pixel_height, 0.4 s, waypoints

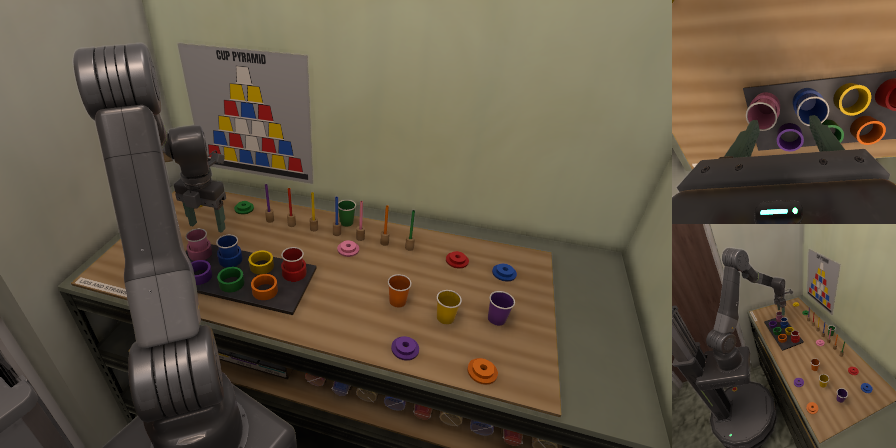R -332 697 937, 0 100 0, 95 0 -32, 72. Base. Camera 826, 0 60 80, 100 1 0

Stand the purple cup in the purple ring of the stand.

R262235125 B500500500
